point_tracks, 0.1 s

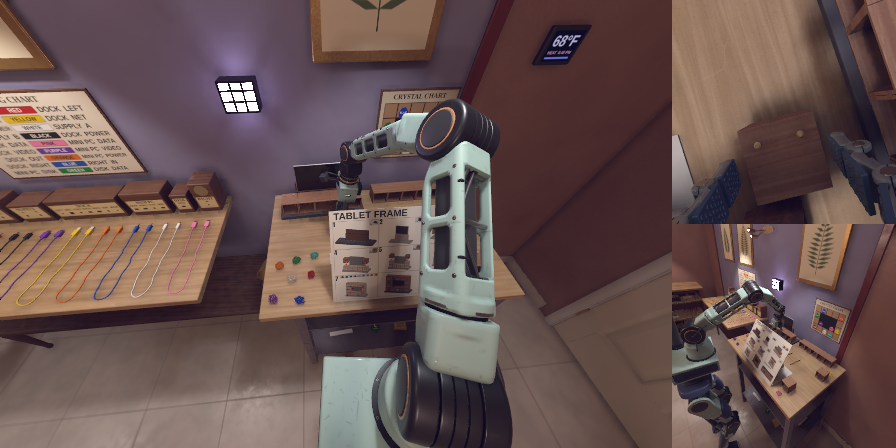R 16 -26 872, -14 67 73, -5 -74 67, 81. Base. Camera 706, 0 -67 -74
0: (344.1, 192.6, 0.784)
1: (339.9, 226.0, 0.838)
2: (338.2, 207.3, 0.905)
base: (0.000, 0.000, 0.000)

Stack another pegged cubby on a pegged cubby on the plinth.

0: (343.7, 195.3, 0.794)
1: (339.6, 228.1, 0.848)
2: (337.9, 209.4, 0.916)
